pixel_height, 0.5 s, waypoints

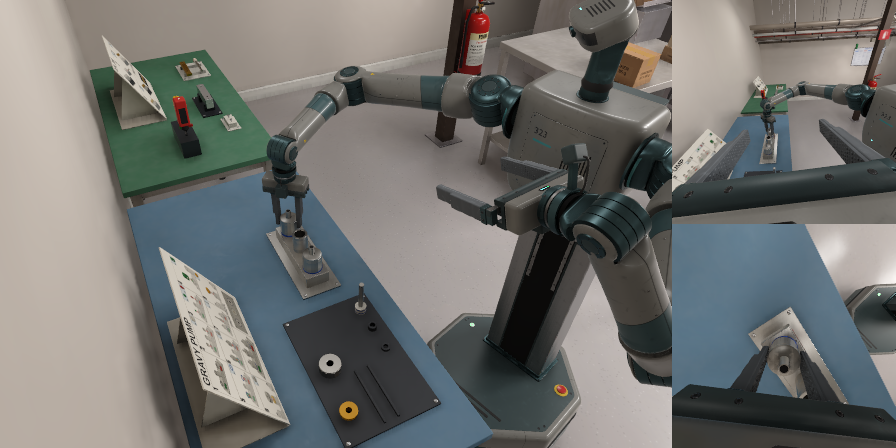R -153 994 1169, 0 100 0, 97 0 -25, 56. L 238 499 697, -43 31 85, 88 -9 47, 128. Base. Camera 1076, 0 65 76, 100 1 0

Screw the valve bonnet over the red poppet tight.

R288220081500503500515 L475178577500500500500 B500500500
